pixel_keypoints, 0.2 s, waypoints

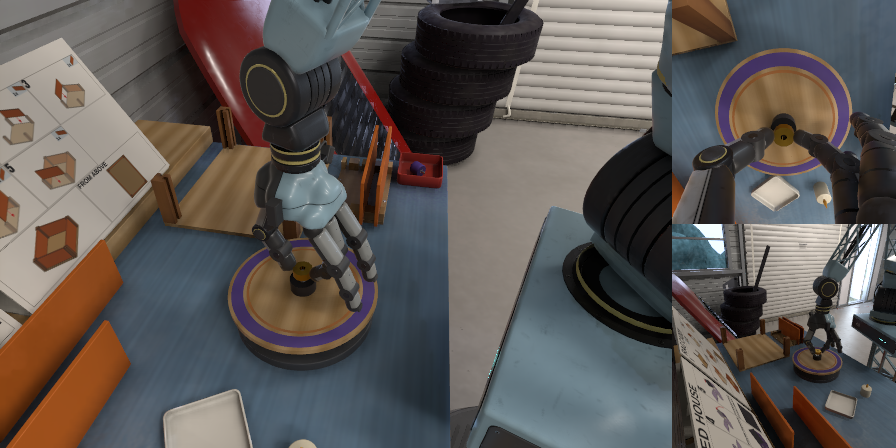R -49 58 644, -1 77 64, 90 28 -33, 24, tips 0 -25 176, 30 95 177, 0 22 178, -30 96 176. Camera 1383, 0 -77 -64

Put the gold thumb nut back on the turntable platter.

R462460501457554497474563505t500505499i500500500m500493498r500500500
